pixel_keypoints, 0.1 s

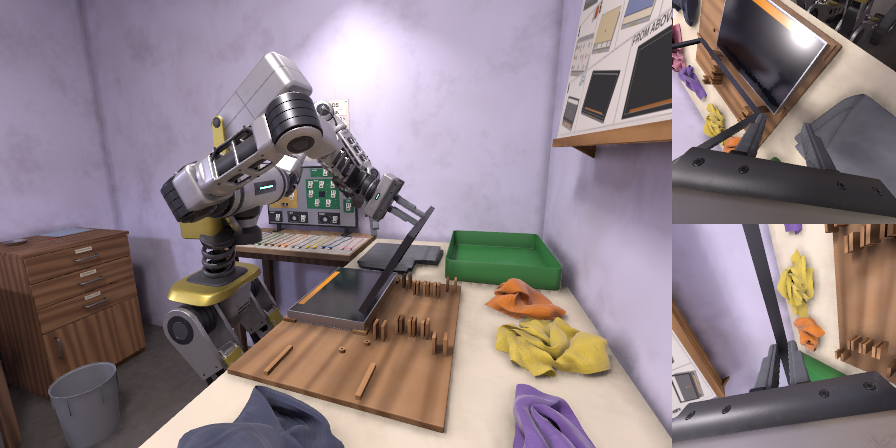R 197 -14 789, 81 54 -23, -44 82 38, 13. L 131 18 1109, 4 91 -41, 1 41 91, 48. Base. Camera 401, -4 -98 -20

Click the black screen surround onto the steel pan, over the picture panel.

R537452507575495520570504514 L534460500 B500500500
